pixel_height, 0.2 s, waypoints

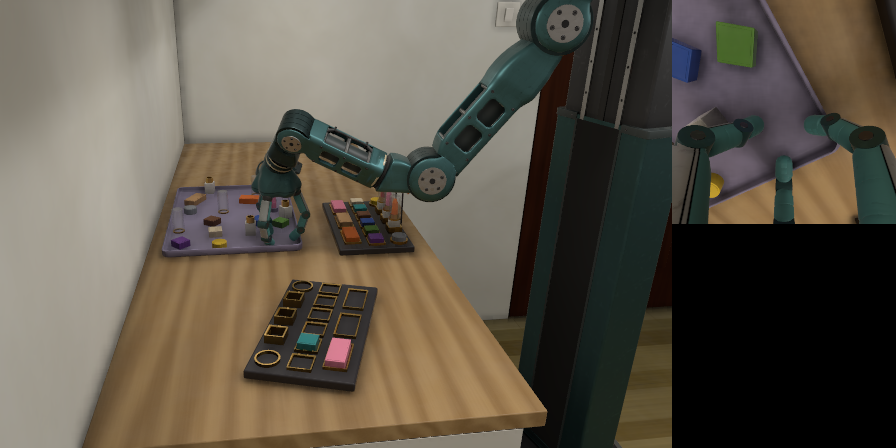R -113 488 1149, 0 100 0, 61 0 -79, 47, tips 0 -32 152, 27 16 152, -27 16 152. Base. Camera 510, 1 37 93, 100 -2 0

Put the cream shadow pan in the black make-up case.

R277235018500500500499t500500500i500499500m500500500 B500500500
